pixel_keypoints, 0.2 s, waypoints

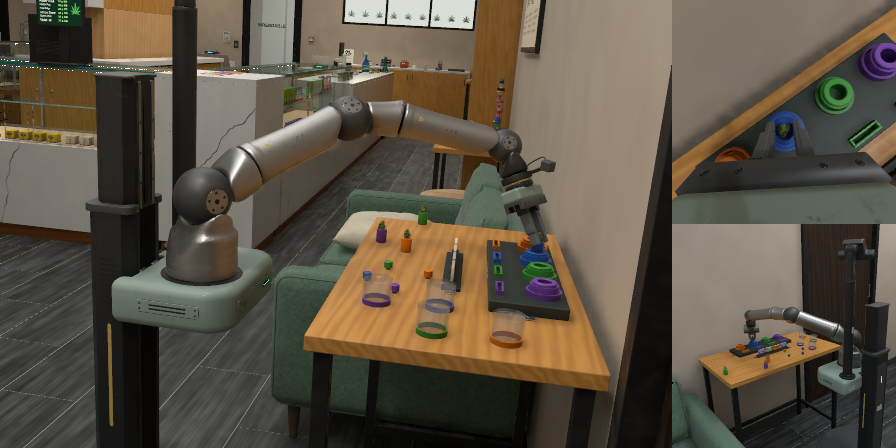R 454 34 1611, 32 94 -10, -67 14 -73, 24. Base. Camera 488, 6 -97 -25

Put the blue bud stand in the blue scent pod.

R681452501704525500695528503 B500500500
